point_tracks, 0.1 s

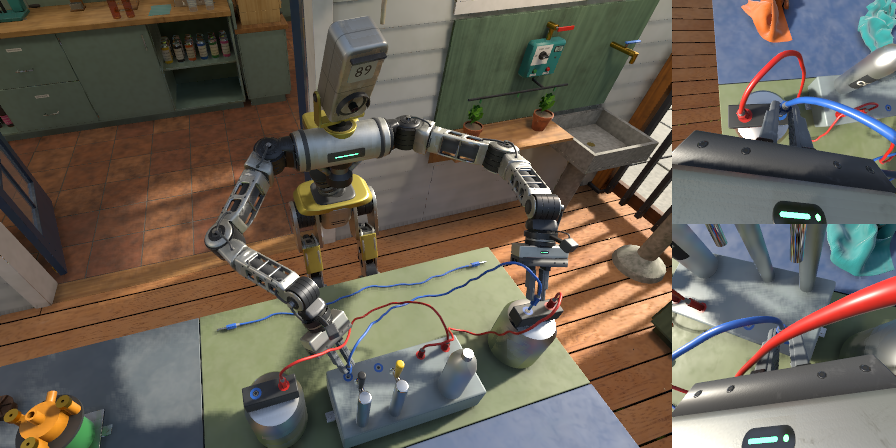R 24 333 885, 47 85 23, -69 52 -51, 14. L 473 168 885, -3 99 10, -100 -3 3, 14. Base. Camera 1016, -1 -70 -72
0: (320.4, 323.7, 0.857)
1: (349.8, 358.5, 0.894)
2: (340.0, 368.8, 0.877)
10: (538.7, 244.0, 0.874)
11: (527.3, 293.8, 0.886)
12: (542.0, 294.3, 0.885)
base: (0.000, 0.000, 0.000)

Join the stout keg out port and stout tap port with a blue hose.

0: (320.5, 324.8, 0.861)
1: (347.8, 361.4, 0.894)
2: (342.0, 367.5, 0.884)
10: (537.8, 245.3, 0.876)
11: (529.5, 295.1, 0.888)
12: (538.1, 295.4, 0.888)
